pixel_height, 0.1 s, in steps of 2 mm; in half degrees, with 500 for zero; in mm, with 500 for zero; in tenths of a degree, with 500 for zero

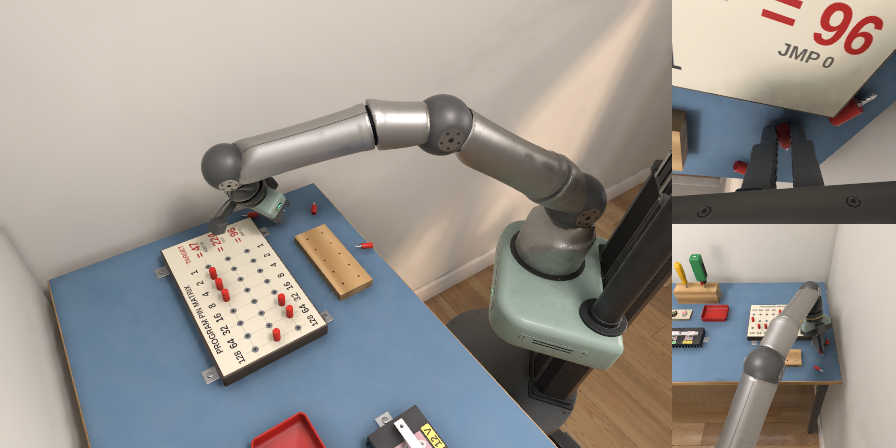R -102 662 703, 27 87 42, -84 0 55, 10. Base. Camera 1499, 2 70 72, 100 -3 0

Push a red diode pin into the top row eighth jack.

R272200439495500503490 B500500500
